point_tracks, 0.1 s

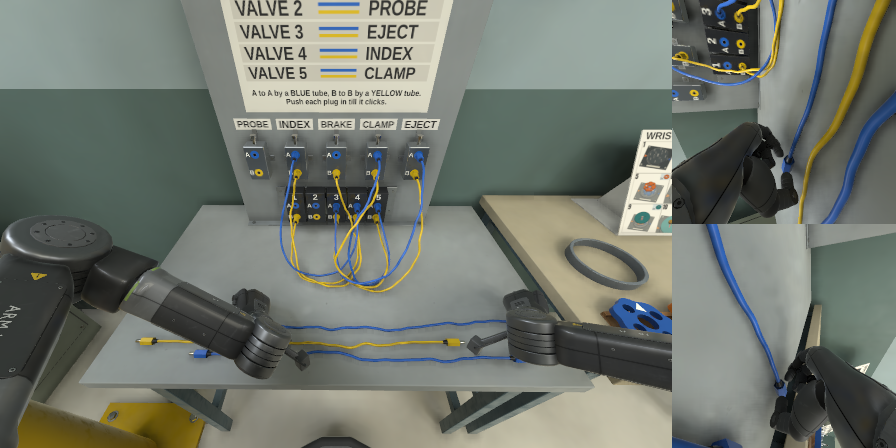R 462 233 573, 72 55 43, 6 -66 75, 13, tips 17 28 106, 17 67 108, 6 44 74, -10 40 66, -22 39 59. L -229 227 580, -71 45 54, -15 65 -74, 13, tips 17 -27 106, 17 -67 108, 6 -44 74, -10 -40 66, -22 -39 60. Base. Head 0 38. Camera 563, 0 -75 -66
0: (509.5, 300.3, 0.522)
1: (534.1, 328.2, 0.561)
2: (526.6, 314.9, 0.585)
3: (0.017, 0.028, 0.106)
4: (0.017, 0.067, 0.108)
5: (0.006, 0.044, 0.074)
6: (-0.010, 0.040, 0.066)
7: (-0.022, 0.039, 0.059)
10: (267.5, 304.1, 0.515)
11: (236.2, 324.3, 0.568)
12: (242.4, 311.3, 0.593)
13: (0.017, -0.027, 0.106)
14: (0.017, -0.067, 0.108)
15: (0.006, -0.044, 0.074)
16: (-0.010, -0.040, 0.066)
17: (-0.022, -0.039, 0.060)
base: (0.000, 0.000, 0.000)
head: (0.001, 0.656)

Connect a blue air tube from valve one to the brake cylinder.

0: (507.5, 302.8, 0.528)
1: (531.9, 330.2, 0.567)
2: (524.6, 317.0, 0.591)
7: (-0.021, 0.039, 0.059)
10: (268.2, 306.6, 0.522)
11: (237.2, 326.5, 0.574)
12: (243.4, 313.3, 0.599)
13: (0.017, -0.027, 0.107)
